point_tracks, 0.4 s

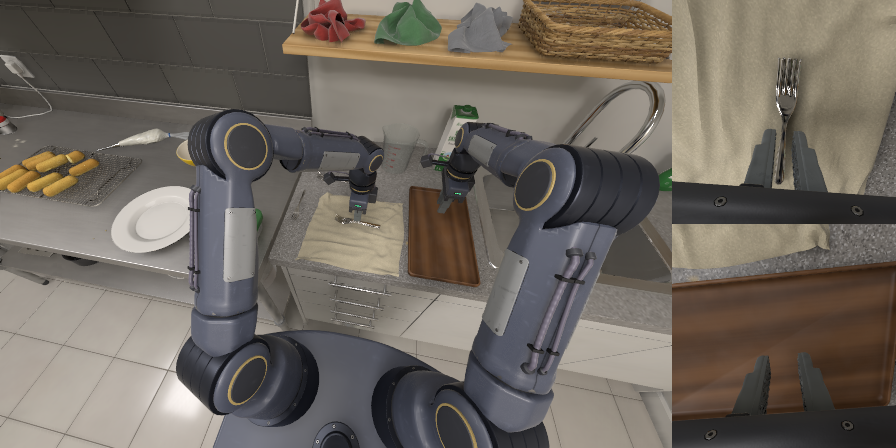R 314 -56 723, 0 59 80, 19 -79 58, 25. L 68 -29 748, 0 59 81, 19 -79 58, 14. Base. Head 11 54. Camera 635, 0 -59 -81
0: (456.9, 173.3, 0.627)
1: (441.2, 209.6, 0.710)
2: (440.3, 198.5, 0.736)
10: (360.3, 185.8, 0.651)
11: (357.8, 209.4, 0.758)
12: (356.3, 218.1, 0.738)
base: (0.000, 0.000, 0.000)
head: (0.199, 0.937)

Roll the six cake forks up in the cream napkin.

0: (456.8, 173.3, 0.627)
1: (441.1, 209.6, 0.710)
2: (440.3, 198.4, 0.736)
10: (348.0, 166.7, 0.686)
11: (347.3, 191.9, 0.793)
12: (345.6, 199.7, 0.773)
